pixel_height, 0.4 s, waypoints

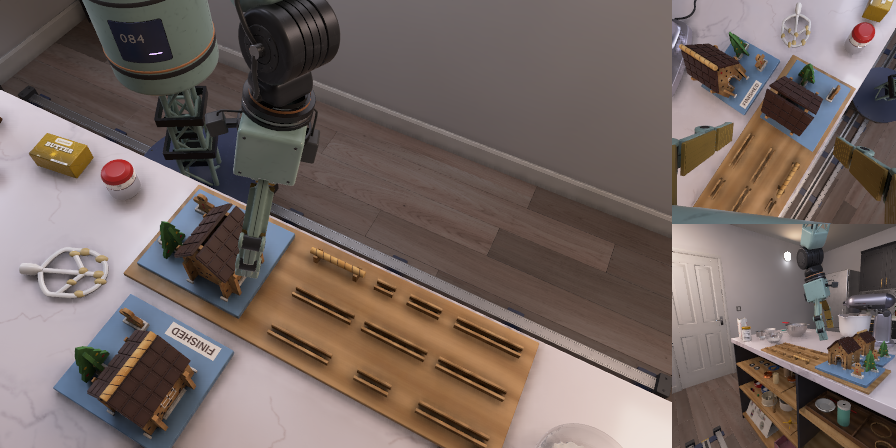R -128 730 477, -22 97 -10, 6 12 99, 176. Base. Camera 892, 0 84 55, 100 0 0

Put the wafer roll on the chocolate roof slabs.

R288232132492453526500 B500500500
